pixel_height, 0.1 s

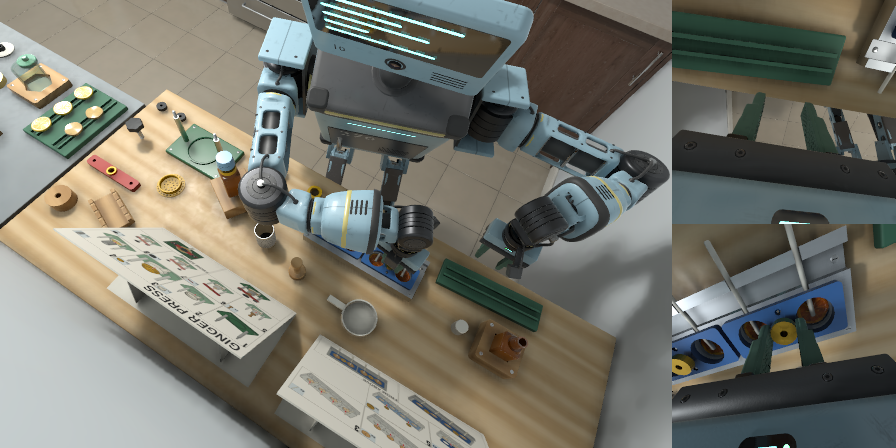R 206 832 306, 0 100 0, 78 0 -63, 28. L 437 783 307, 0 100 0, -83 0 55, 44. Base. Camera 888, 7 89 44, 100 -8 0

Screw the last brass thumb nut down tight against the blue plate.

R391262056500554500472 L489258105 B500500500
